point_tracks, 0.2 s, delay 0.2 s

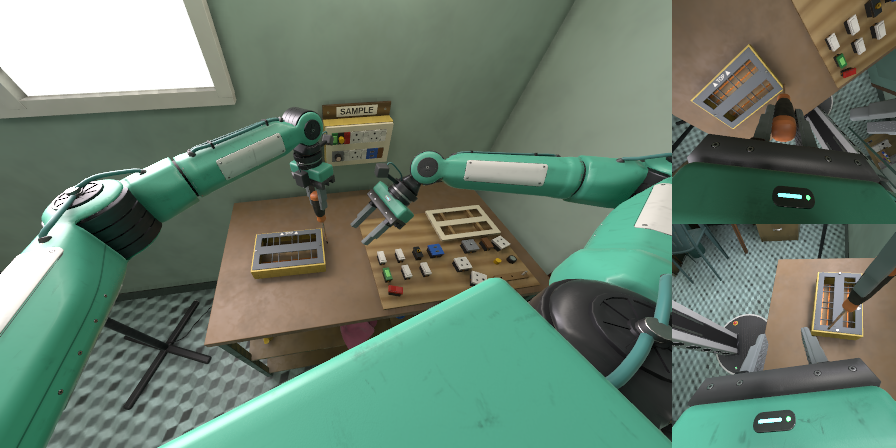R 65 19 566, -65 68 34, -40 -69 60, 50. L -49 -60 628, 12 74 66, 75 37 -55, 28. Base. Head -24 49. Camera 715, 0 -66 -75
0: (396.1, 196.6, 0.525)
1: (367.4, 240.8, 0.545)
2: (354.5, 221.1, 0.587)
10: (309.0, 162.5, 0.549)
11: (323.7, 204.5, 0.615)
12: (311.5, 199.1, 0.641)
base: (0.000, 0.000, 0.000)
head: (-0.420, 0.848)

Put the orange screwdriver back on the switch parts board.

0: (396.0, 196.7, 0.525)
1: (367.4, 240.9, 0.545)
2: (354.4, 221.2, 0.588)
10: (305.8, 172.2, 0.534)
11: (324.0, 211.3, 0.604)
12: (317.8, 210.7, 0.614)
head: (-0.418, 0.849)
